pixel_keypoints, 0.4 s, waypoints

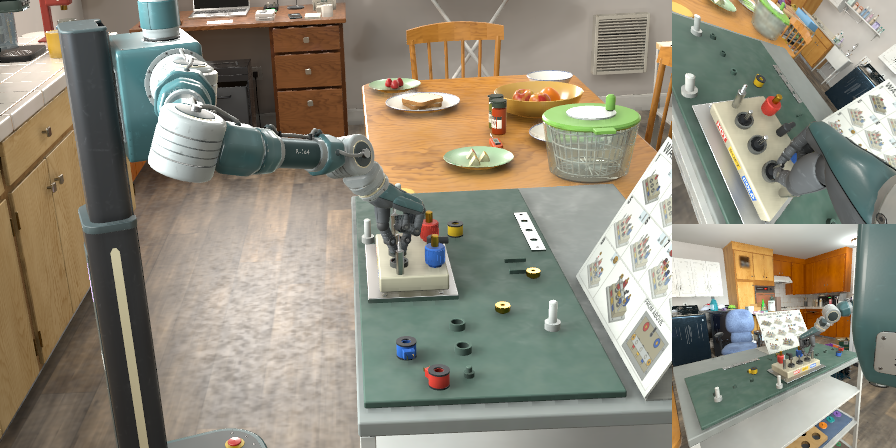R 114 40 1693, 7 93 36, 87 -23 44, 0, tips 15 37 124, 16 56 125, 7 45 62, -10 42 56, -22 42 51. Base. Camera 1548, -5 -93 -36

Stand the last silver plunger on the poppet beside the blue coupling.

R559438500556533499567528501t500498500i500503500m500499500r499500500l500500500 B500500500
